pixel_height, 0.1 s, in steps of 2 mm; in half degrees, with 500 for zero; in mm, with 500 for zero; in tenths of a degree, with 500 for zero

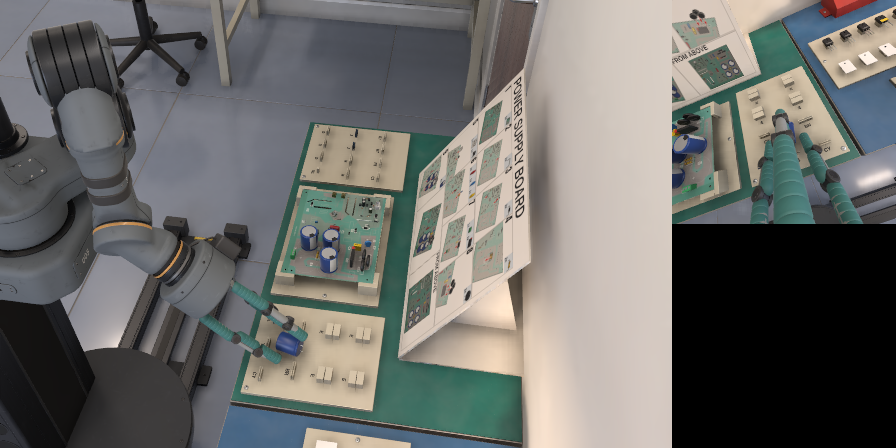R -77 938 638, 71 69 -12, 9 -27 -96, 51. Base. Camera 1775, 0 73 68, 100 0 0

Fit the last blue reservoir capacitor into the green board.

R284337418500500500480
